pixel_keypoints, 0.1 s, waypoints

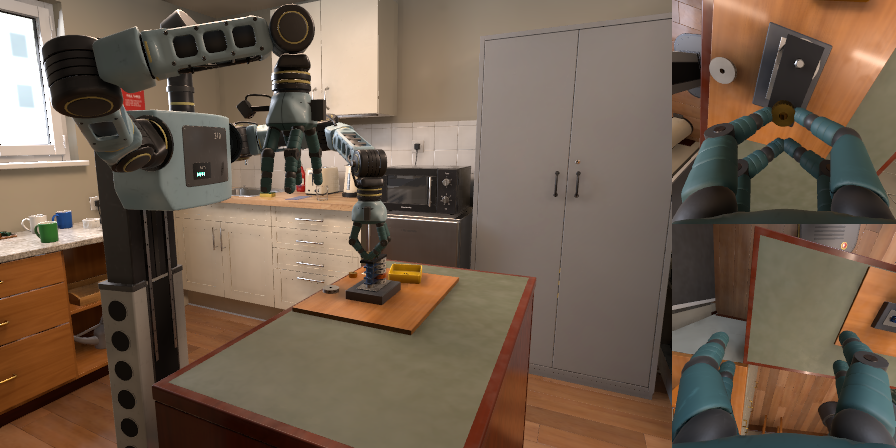R -66 -69 699, 1 98 18, 27 -17 95, 112, tips 19 -66 131, 19 66 131, -19 66 131, -19 -66 131. L 81 74 1078, 1 98 17, 98 3 -20, 16, tips 19 15 130, 19 -17 131, -19 -5 127, -19 5 127. Base. Camera 1253, -1 -98 -18

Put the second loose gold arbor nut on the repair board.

R455318501441439500471429500 L537471501540542509533544494t500476487i500536478m500525483r500475483 B500501500
